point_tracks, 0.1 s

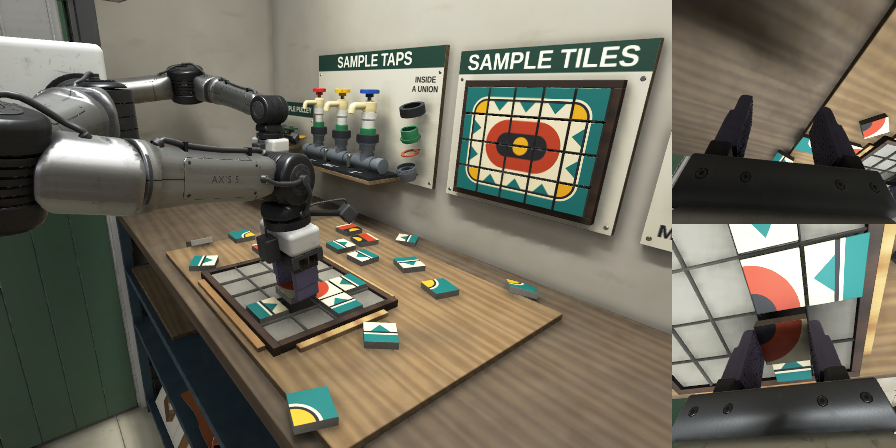R -62 93 637, 9 92 39, 59 27 -76, 47. L -173 -125 1073, -2 95 32, 72 23 -65, 60. Base. Camera 352, 2 -95 -32
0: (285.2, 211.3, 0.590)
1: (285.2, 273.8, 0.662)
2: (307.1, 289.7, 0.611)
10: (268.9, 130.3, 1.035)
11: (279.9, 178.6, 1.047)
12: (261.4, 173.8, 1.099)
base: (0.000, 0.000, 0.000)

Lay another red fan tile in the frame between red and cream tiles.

0: (285.0, 215.3, 0.591)
1: (286.3, 278.2, 0.660)
2: (305.3, 292.2, 0.616)
10: (269.0, 130.2, 1.035)
11: (280.0, 178.5, 1.047)
12: (261.4, 173.7, 1.099)
